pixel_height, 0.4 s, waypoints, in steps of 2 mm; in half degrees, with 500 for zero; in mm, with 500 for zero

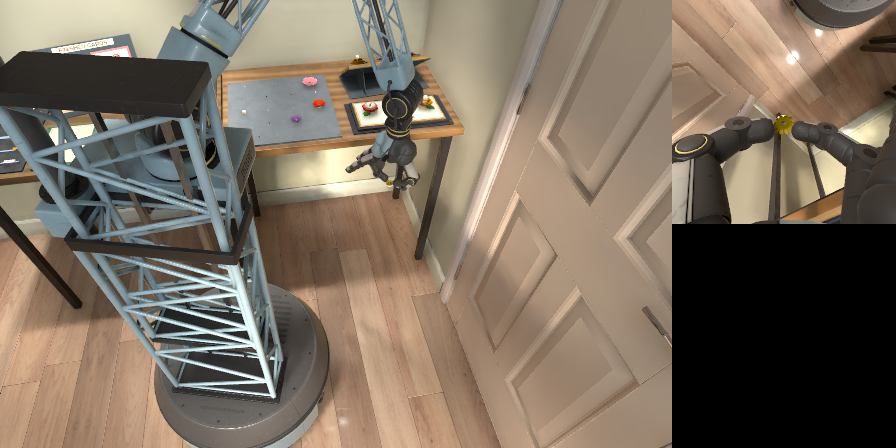R 159 866 914, -1 100 1, -83 -2 56, 18, tips 0 -22 158, 30 122 160, 0 18 160, -30 122 159. Camera 1691, 0 75 66, 100 0 0

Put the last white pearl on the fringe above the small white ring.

R388157447500445501499t500500500i500500500m500500500r500499501
